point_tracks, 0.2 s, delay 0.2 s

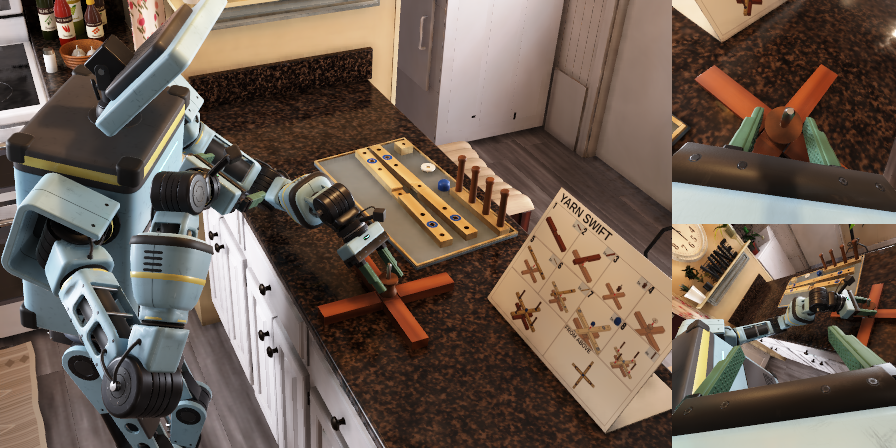R -188 -84 1497, 30 -17 94, 80 59 -15, 110. L 116 124 1806, 58 81 3, -63 47 -62, 53. Base. Camera 1209, 1 -82 -58
0: (202.9, 185.3, 1.385)
1: (205.1, 156.8, 1.507)
2: (260.3, 197.8, 1.488)
10: (356.1, 234.9, 1.802)
11: (377.8, 287.7, 1.784)
12: (397.2, 270.7, 1.828)
base: (0.000, 0.000, 0.000)

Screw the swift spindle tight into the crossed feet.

0: (203.0, 185.3, 1.385)
1: (205.1, 156.8, 1.507)
2: (260.4, 197.8, 1.488)
10: (361.9, 233.3, 1.788)
11: (377.8, 288.5, 1.785)
12: (397.5, 271.8, 1.829)
